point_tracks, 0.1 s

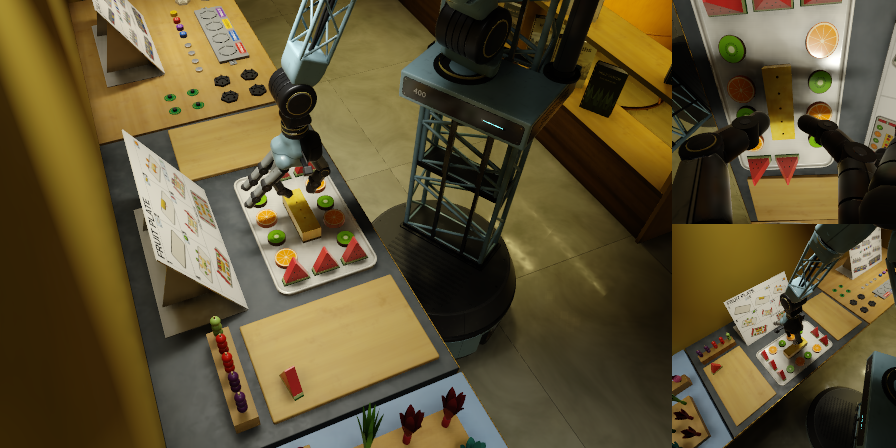R -89 -86 1376, 0 66 75, -96 20 -18, 32, tips 0 -29 176, 30 124 157, 0 27 178, -30 122 159. Base. Camera 1129, 0 -66 -75
0: (295.5, 149.4, 1.285)
1: (308.6, 185.0, 1.380)
2: (287.5, 189.1, 1.371)
3: (0.000, -0.029, 0.176)
4: (0.030, 0.124, 0.157)
5: (0.000, 0.027, 0.178)
6: (-0.030, 0.122, 0.159)
base: (0.000, 0.000, 0.000)

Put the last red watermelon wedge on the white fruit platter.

0: (295.2, 158.2, 1.268)
1: (307.5, 192.0, 1.366)
2: (287.9, 199.8, 1.349)
4: (0.030, 0.125, 0.157)
6: (-0.030, 0.125, 0.156)
